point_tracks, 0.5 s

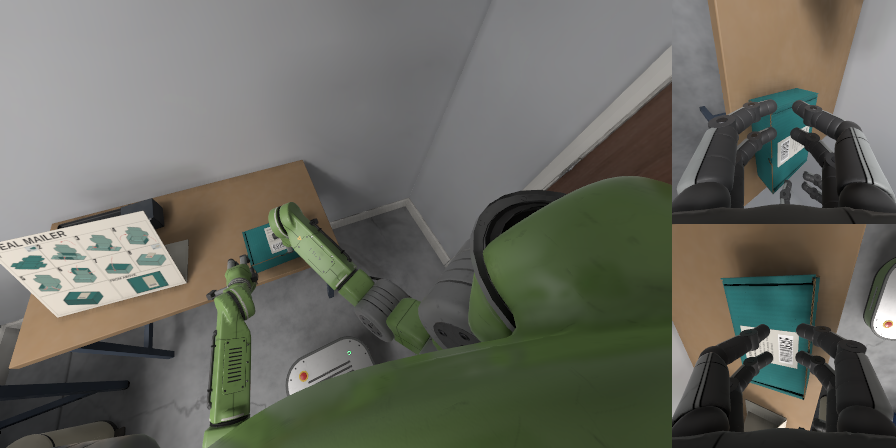R -158 47 838, -15 22 96, 38 91 -15, 29, tips 18 -23 147, 18 22 147, -18 22 147, -18 -22 147. L -302 144 781, -28 -18 94, -28 -92 -26, 16, tips 18 16 146, 18 -16 146, -18 -16 146, -18 16 146. Base. Camera 868, 0 -53 -85
0: (288.7, 229.7, 0.723)
1: (287.7, 230.0, 0.842)
2: (292.5, 242.7, 0.835)
3: (0.018, -0.023, 0.147)
4: (0.018, 0.022, 0.147)
5: (-0.018, 0.022, 0.147)
6: (-0.018, -0.022, 0.147)
10: (239.5, 282.0, 0.668)
11: (240.9, 262.1, 0.777)
12: (245.2, 271.7, 0.786)
13: (0.018, 0.016, 0.146)
14: (0.018, -0.016, 0.146)
15: (-0.018, -0.016, 0.146)
16: (-0.018, 0.016, 0.146)
base: (0.000, 0.000, 0.000)

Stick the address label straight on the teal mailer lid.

0: (319.2, 223.3, 0.693)
1: (312.5, 221.0, 0.812)
2: (318.4, 236.4, 0.807)
3: (0.018, -0.026, 0.147)
4: (0.018, 0.026, 0.147)
5: (-0.018, 0.026, 0.147)
6: (-0.018, -0.026, 0.147)
10: (240.0, 282.0, 0.668)
11: (241.3, 262.1, 0.776)
12: (245.5, 271.7, 0.786)
14: (0.018, -0.016, 0.147)
